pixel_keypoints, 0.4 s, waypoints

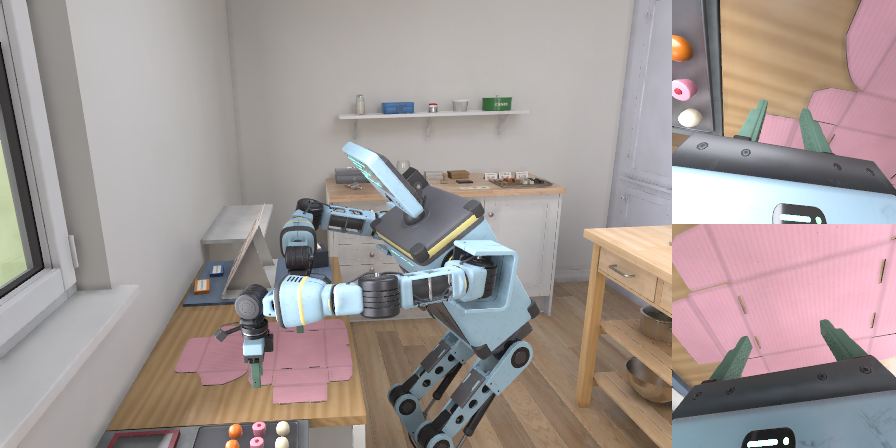R -110 298 1529, 1 96 28, 6 28 -96, 96. L -200 390 1267, 2 96 27, -6 -27 96, 46. Base. Camera 1567, -3 -96 -27

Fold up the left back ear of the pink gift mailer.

R464618510466657510465685511 L420685513424735513422758513
